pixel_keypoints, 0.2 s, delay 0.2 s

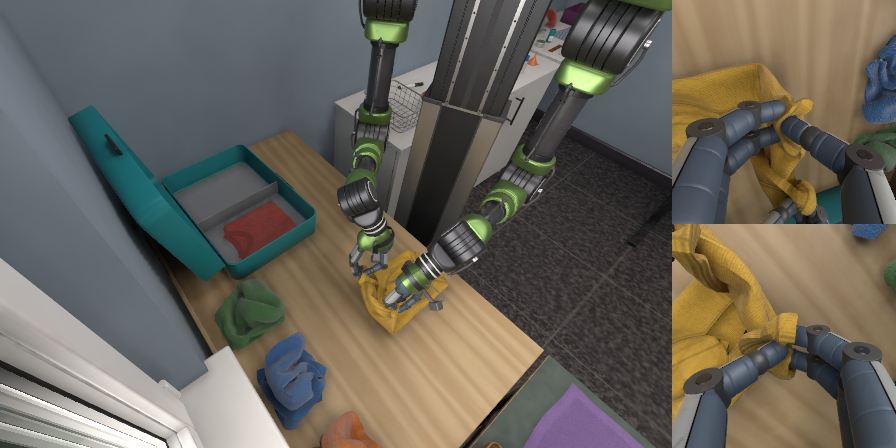R 74 129 922, -20 80 56, -98 -16 -12, 0, tips 0 -5 140, 12 7 144, -12 6 144. L 148 203 864, -27 68 68, -86 15 -49, 0, tips 0 6 140, 12 -7 144, -12 -7 144. Base. Camera 942, 3 -64 -77

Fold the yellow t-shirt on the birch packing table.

R558496536547551525540549524t500520488i500481491m500481491 L600554533573599524578597525t500479488i500519490m500519490 B500500500
